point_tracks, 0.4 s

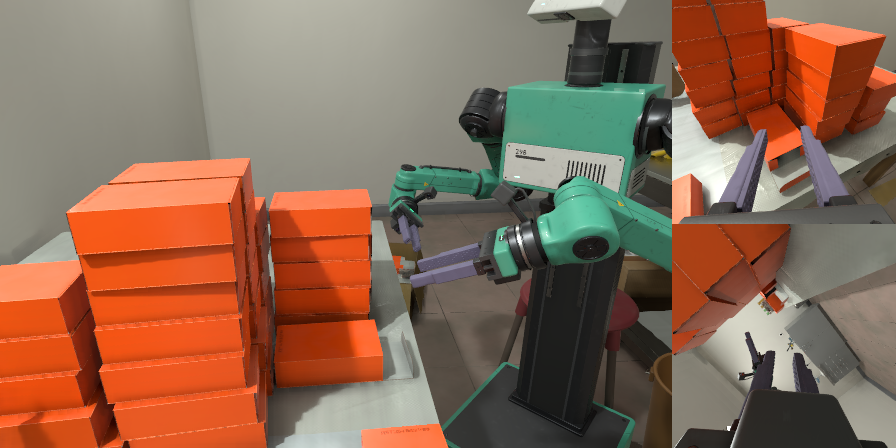R 173 42 1046, -3 49 -87, 73 60 32, 21. L 133 74 702, -82 29 49, 37 -39 85, 40. Camera 522, -4 -93 -37
0: (405.3, 216.1, 1.150)
1: (404.7, 236.0, 1.039)
2: (417.1, 246.7, 1.053)
10: (500.5, 251.1, 0.643)
11: (425.9, 262.1, 0.727)
12: (417.7, 280.9, 0.677)

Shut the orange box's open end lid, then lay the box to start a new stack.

0: (426.7, 240.6, 1.087)
1: (430.7, 261.1, 0.973)
2: (439.3, 275.2, 0.988)
10: (447.8, 262.5, 0.669)
11: (381.6, 281.0, 0.747)
12: (374.1, 300.7, 0.694)
